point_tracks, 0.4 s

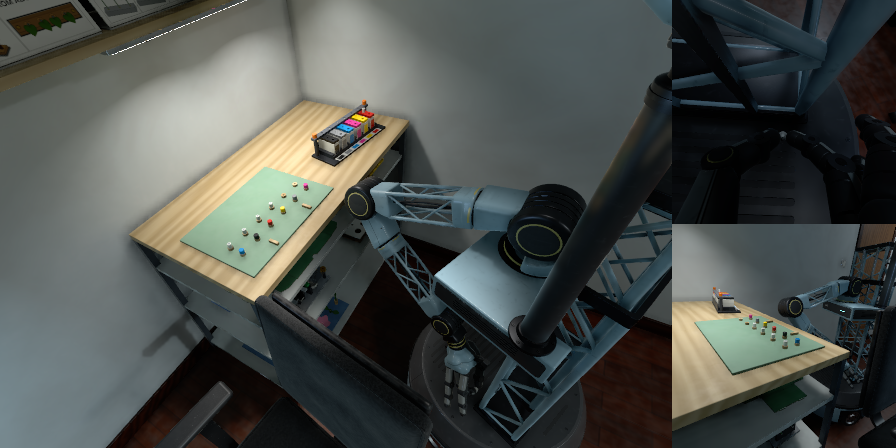R 469 548 1175, 40 88 25, -78 47 -41, 6, tips 0 -17 175, 30 100 174, 0 13 178, -30 107 171. Base. Camera 1606, -9 -71 -70
0: (462.3, 357.0, 1.146)
1: (475.9, 382.3, 1.181)
2: (471.1, 387.4, 1.170)
3: (0.000, -0.017, 0.175)
4: (0.030, 0.100, 0.174)
5: (0.000, 0.013, 0.178)
6: (-0.030, 0.107, 0.171)
base: (0.000, 0.000, 0.000)

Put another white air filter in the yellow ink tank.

0: (451.4, 341.9, 1.154)
1: (466.0, 368.6, 1.183)
2: (462.2, 372.4, 1.175)
3: (0.000, -0.012, 0.174)
5: (0.000, 0.005, 0.176)
6: (-0.030, 0.111, 0.168)
